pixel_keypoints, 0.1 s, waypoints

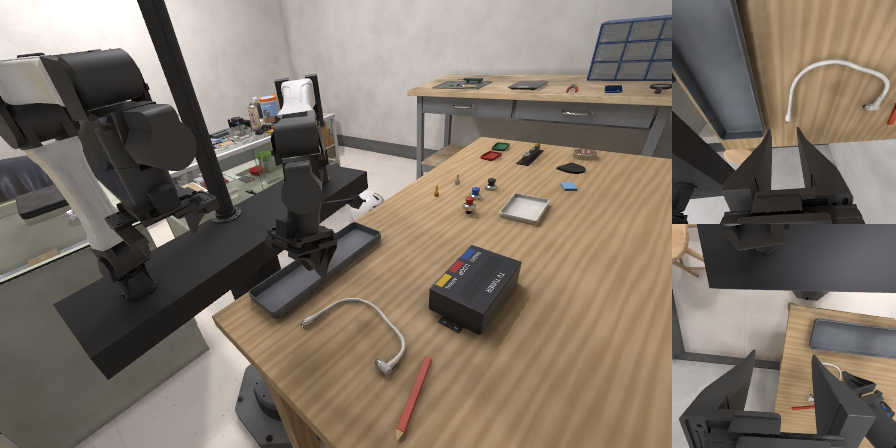R -274 25 525, 12 83 54, 67 -47 57, 75. L -36 86 620, -8 95 30, 74 26 -63, 34. Camera 1289, -13 -84 -52

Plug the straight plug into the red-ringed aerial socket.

R300421500 L486494493488590492471573497
